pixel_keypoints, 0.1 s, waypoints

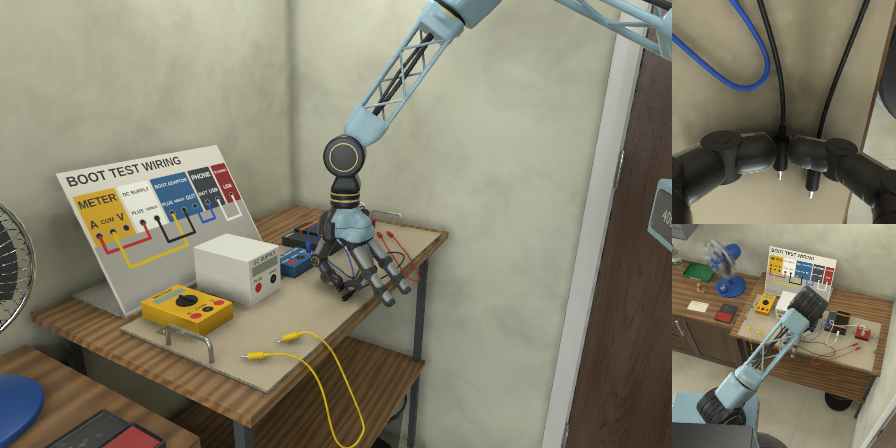R 18 132 976, -1 97 25, 85 14 -51, 6, tips 0 -17 158, 30 125 156, 0 12 161, -30 119 162. Base. Camera 452, 0 -95 -32

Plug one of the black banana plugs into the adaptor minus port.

R508498494503578493511581496t500514491i500492507m500478485r500497502 B500500500
